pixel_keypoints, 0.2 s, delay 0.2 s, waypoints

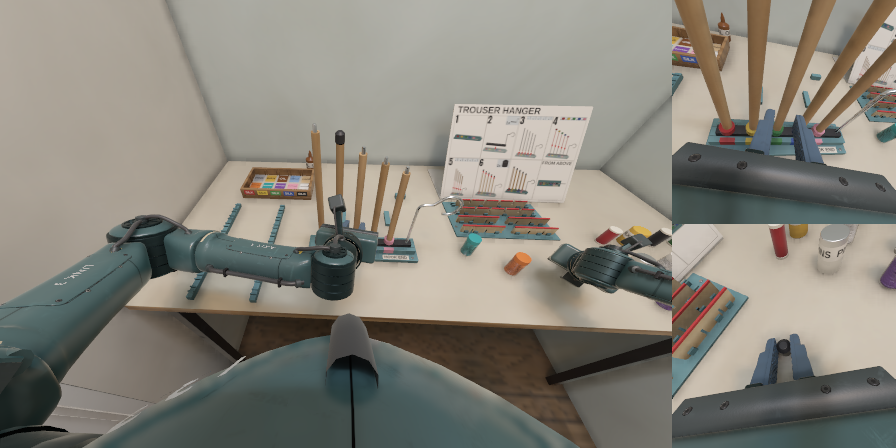R 603 109 568, 59 14 79, 61 57 -55, 17. L 42 7 514, 22 -30 93, 97 15 -18, 25. Base. Head 3 46. Camera 1288, 0 -70 -72

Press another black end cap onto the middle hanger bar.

R746527390726529402737537416 L508533498527505499508500499 B500500500 E501500
